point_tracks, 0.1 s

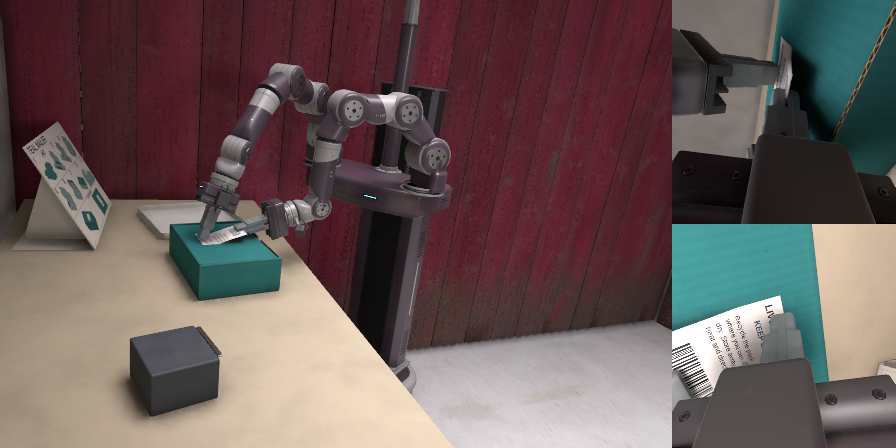R -327 26 1282, -35 93 -6, -76 -32 -56, 0. L -247 14 1338, -87 29 -39, 11 90 41, 0. Base. Camera 551, 11 -95 -30
0: (220.1, 188.2, 1.289)
1: (205.8, 234.7, 1.288)
2: (198.5, 232.2, 1.276)
10: (281.5, 215.3, 1.386)
11: (239.6, 232.0, 1.343)
12: (238.1, 224.9, 1.334)
base: (0.000, 0.000, 0.000)

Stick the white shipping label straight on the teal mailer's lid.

0: (220.2, 189.5, 1.290)
1: (205.9, 236.0, 1.289)
2: (198.5, 233.5, 1.277)
10: (281.7, 215.4, 1.386)
11: (239.9, 232.2, 1.343)
12: (238.3, 224.9, 1.335)
